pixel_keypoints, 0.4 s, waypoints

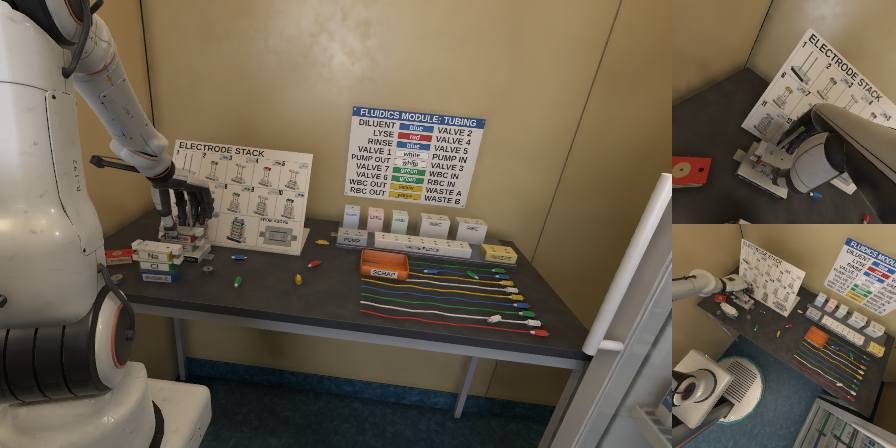R -415 7 949, -8 89 46, 12 -45 89, 38, tips 21 42 177, 31 101 181, 5 102 182, -18 116 173, -39 119 155. Base. Camera 500, 9 -92 -39

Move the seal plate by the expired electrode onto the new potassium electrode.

R337421486334495479349478494t500489500i499506498m501506498r500512500l501508500 B500500500
